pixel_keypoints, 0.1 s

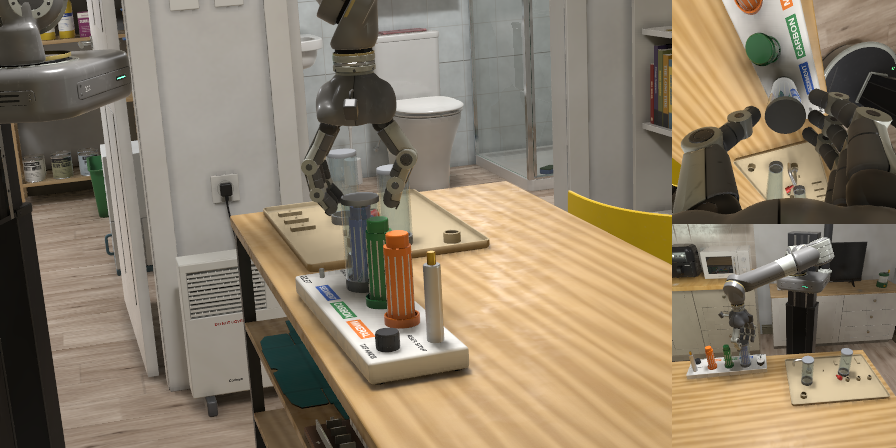R 36 -43 1611, 6 97 25, -99 2 15, 65, tips 0 -44 176, 30 40 178, 0 44 178, -30 40 178. Base. Camera 534, -7 -97 -25

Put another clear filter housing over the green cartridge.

R519331500552453500497455500t500500500i500502500m500498500r500501501 B500500500
